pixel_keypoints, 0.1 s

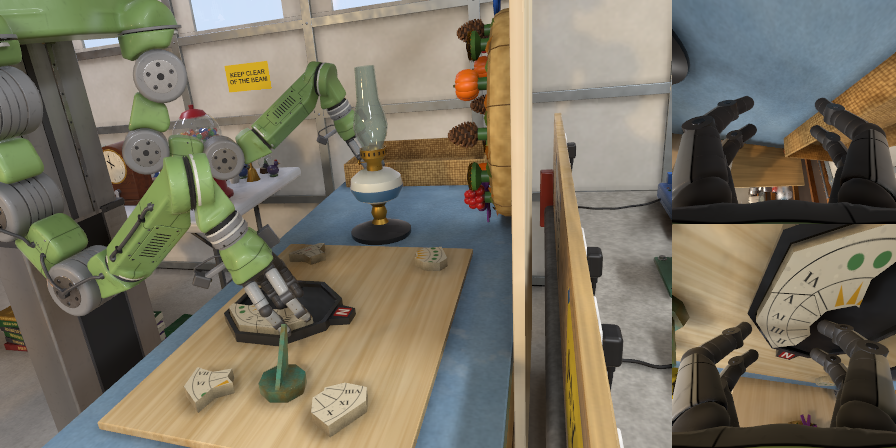R -72 133 829, 54 76 36, -19 -31 93, 73, tips 18 -43 147, 18 46 147, -18 40 146, -18 -41 146. L 92 -166 1387, 51 75 42, -17 -39 91, 68, tips 18 42 147, 18 -42 146, -18 -42 146, -18 42 146. Base. Camera 446, -12 -93 -34

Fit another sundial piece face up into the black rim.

R408534499456637501451600496t500500500i500497500m500500500r500499500 L511349500530397503537413497i500500500m500500500r500500500 B500500500
